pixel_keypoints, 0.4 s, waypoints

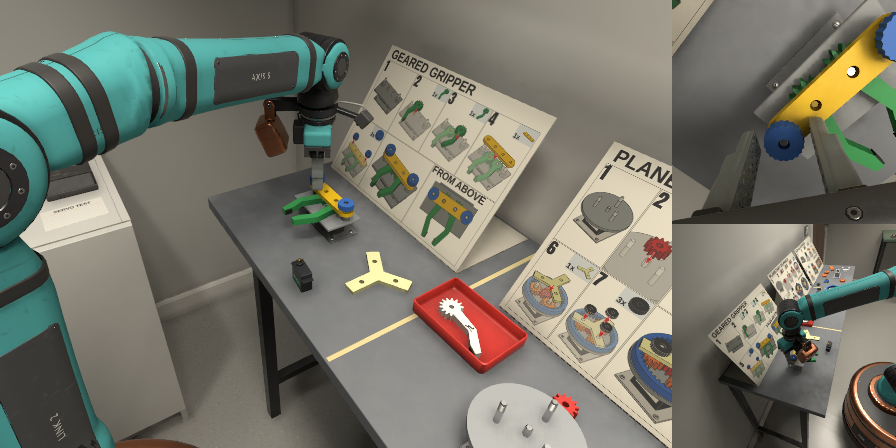R -36 -92 913, -3 79 61, 0 61 -79, 41. Camera 568, 3 -79 -61

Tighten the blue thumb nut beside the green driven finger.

R481342500481420490480435510
